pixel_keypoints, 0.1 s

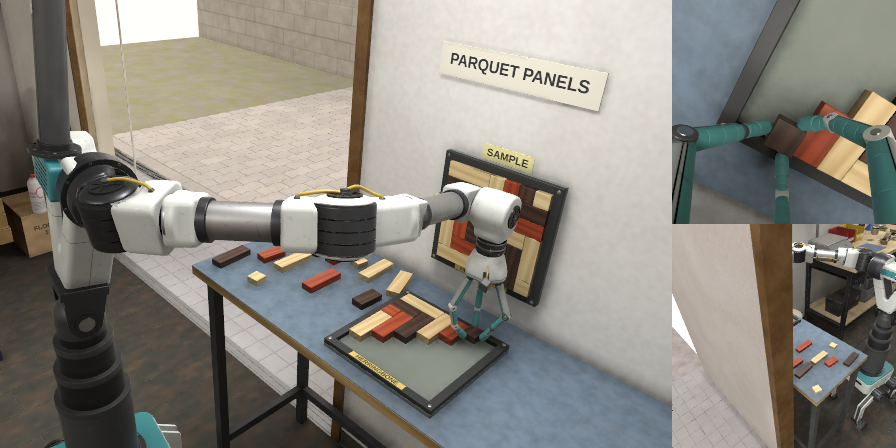R 298 233 1249, -5 89 46, -71 -35 61, 34, tips 0 -22 198, 21 10 199, -22 10 199. Base. Camera 797, 5 -89 -46

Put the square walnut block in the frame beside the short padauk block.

R645589500643664504628652496t500500500i496500499m505500500 B500500500
